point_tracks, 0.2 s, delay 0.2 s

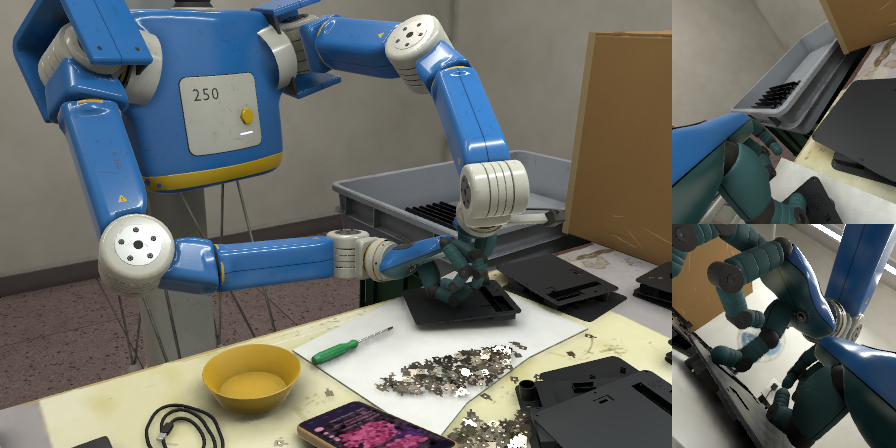R 192 100 816, 62 67 -41, 40 -72 -56, 0, tips 21 40 102, 18 62 108, 6 34 76. L 217 75 930, 7 87 48, 9 48 -87, 31, tips 15 -13 113, 15 -84 116, 6 -34 76. Base. Camera 1155, 0 -94 -33
0: (415.4, 236.5, 0.865)
1: (470.3, 300.2, 0.821)
2: (478.0, 290.8, 0.810)
3: (0.021, 0.040, 0.102)
4: (0.018, 0.062, 0.108)
5: (0.006, 0.034, 0.076)
10: (476.5, 202.7, 0.872)
11: (478.1, 279.7, 0.908)
12: (468.4, 261.8, 0.952)
13: (0.015, -0.013, 0.113)
14: (0.015, -0.084, 0.116)
15: (0.006, -0.034, 0.076)
base: (0.000, 0.000, 0.000)

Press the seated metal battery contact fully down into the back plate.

0: (416.3, 237.8, 0.865)
1: (471.2, 301.6, 0.821)
2: (479.0, 292.2, 0.810)
3: (0.021, 0.038, 0.103)
4: (0.018, 0.061, 0.108)
5: (0.006, 0.035, 0.075)
10: (476.9, 209.0, 0.875)
11: (477.9, 285.7, 0.911)
12: (467.8, 266.1, 0.958)
13: (0.015, -0.009, 0.114)
14: (0.015, -0.084, 0.115)
15: (0.006, -0.035, 0.075)
